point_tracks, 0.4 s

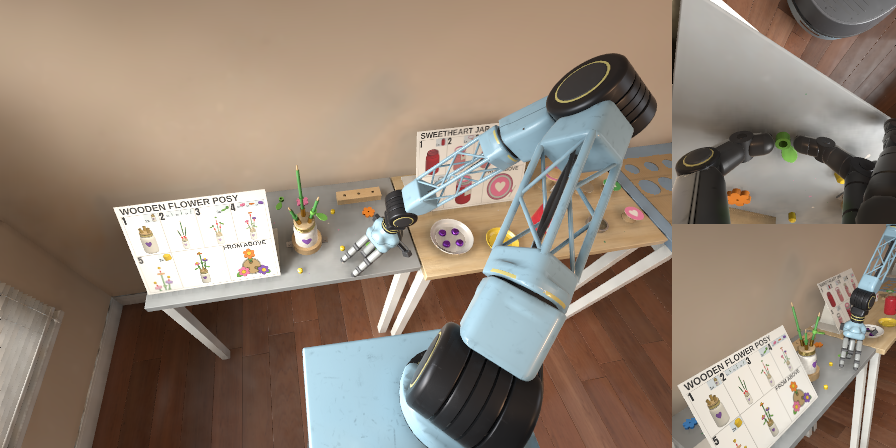R 144 88 1132, -12 47 88, -81 46 -36, 23, tips 0 -24 158, 30 124 157, 0 22 160, -30 124 157. Base. Camera 980, 0 -58 -82
0: (385.1, 233.2, 1.027)
1: (380.9, 245.4, 1.139)
2: (371.6, 251.4, 1.124)
3: (0.000, -0.024, 0.158)
4: (0.030, 0.124, 0.157)
5: (0.000, 0.022, 0.160)
6: (-0.030, 0.124, 0.157)
base: (0.000, 0.000, 0.000)

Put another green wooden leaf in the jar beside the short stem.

0: (385.1, 233.2, 1.027)
1: (379.4, 246.3, 1.137)
2: (373.1, 250.4, 1.127)
3: (0.000, -0.020, 0.158)
5: (0.000, 0.014, 0.160)
6: (-0.030, 0.124, 0.158)
